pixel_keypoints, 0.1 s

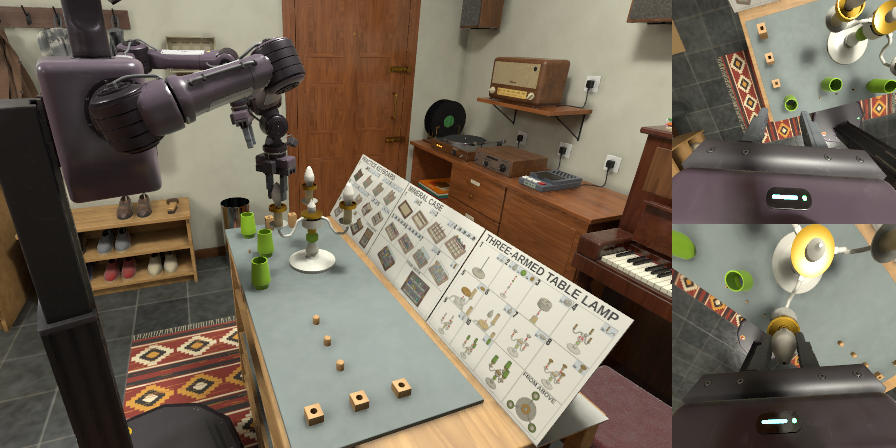R -176 -86 1229, -1 91 40, 91 18 -38, 33. L -305 -293 1479, 19 89 40, 2 41 -91, 46. Base. Camera 714, 1 -91 -41

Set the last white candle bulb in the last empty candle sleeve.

R439398500438456495443457505 L406328500414381500417375500 B500500500
